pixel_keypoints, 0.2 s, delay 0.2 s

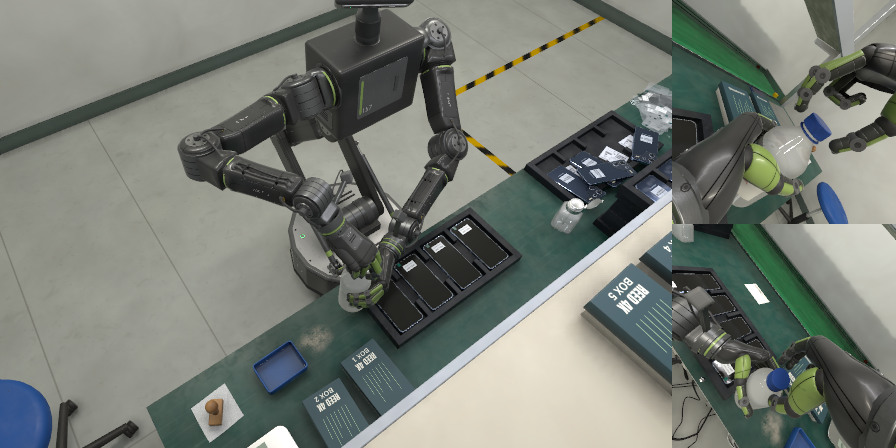R 50 94 1050, -1 57 82, 86 43 -28, 48, tips 15 15 124, 24 78 126, 6 79 125, -10 40 66, -21 39 59. L 29 149 1108, -93 33 -14, -35 -77 52, 54, tips 14 -3 125, 20 -72 125, 4 -73 125, -13 -79 122, -28 -84 109. Camera 1129, 2 -57 -82

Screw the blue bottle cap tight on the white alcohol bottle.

R525520504514556499529568507t500516500i500484500m500484500r500500500l499500499 L557566499507576496516608503t501466498i500524493m500512496r500508499l500503500
